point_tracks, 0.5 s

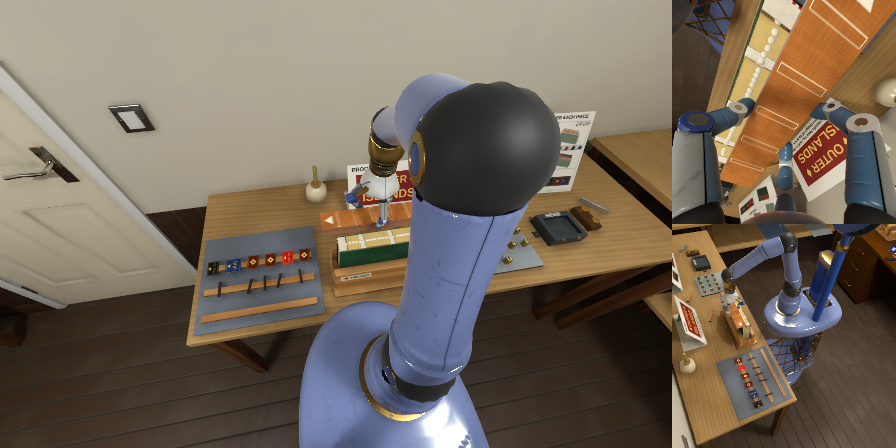R 101 -33 697, 0 59 81, -17 -80 58, 65, tips 0 -45 147, 32 22 146, -32 22 146. Base. Head -10 54. Camera 1596, 0 -59 -81
0: (379.6, 177.3, 0.601)
1: (377.5, 223.1, 0.673)
2: (369.4, 198.5, 0.722)
3: (0.000, -0.045, 0.147)
4: (0.032, 0.022, 0.146)
5: (-0.032, 0.022, 0.146)
base: (0.000, 0.000, 0.000)
head: (-0.176, 0.941)

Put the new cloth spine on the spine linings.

0: (396.3, 183.2, 0.606)
1: (392.0, 225.9, 0.681)
2: (384.4, 205.5, 0.723)
3: (0.000, -0.034, 0.145)
4: (0.025, 0.015, 0.144)
5: (-0.025, 0.015, 0.144)
